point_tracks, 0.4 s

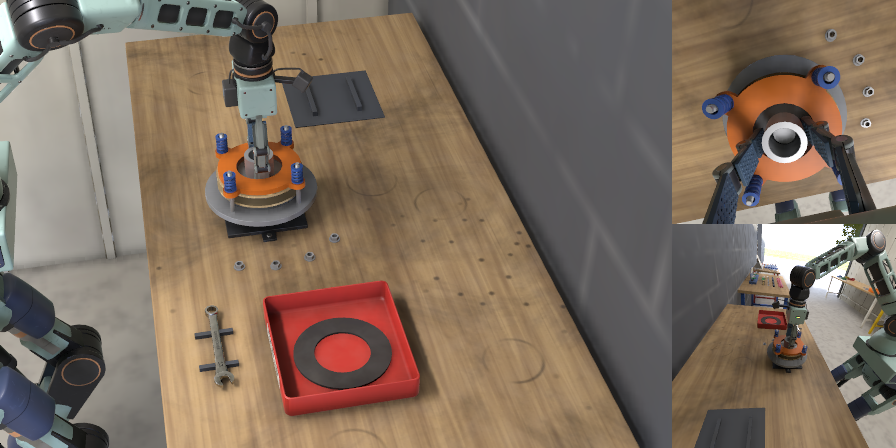R -132 -106 1928, 1 77 63, 20 62 -76, 65. Base. Camera 1231, -1 -78 -63
0: (254.4, 102.5, 1.852)
1: (254.5, 147.3, 1.960)
2: (261.7, 175.6, 1.896)
base: (0.000, 0.000, 0.000)

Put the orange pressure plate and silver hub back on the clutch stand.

0: (254.9, 105.9, 1.856)
1: (254.1, 146.5, 1.973)
2: (263.4, 183.0, 1.891)
